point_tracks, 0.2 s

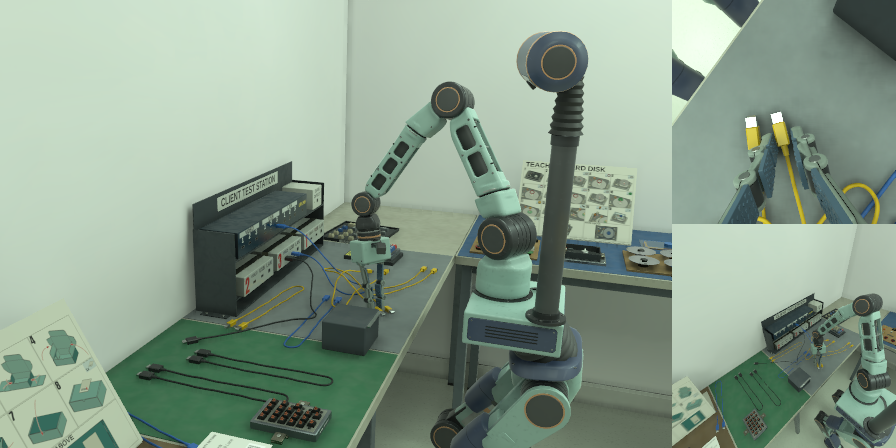R 108 221 1844, 10 99 11, -83 14 -54, 20. Base. Camera 1536, 2 -96 -27
0: (370.5, 260.5, 1.831)
1: (380.2, 301.9, 1.855)
2: (368.7, 304.9, 1.834)
base: (0.000, 0.000, 0.000)

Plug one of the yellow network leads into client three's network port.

0: (370.4, 261.5, 1.831)
1: (377.3, 303.6, 1.851)
2: (371.5, 305.2, 1.840)
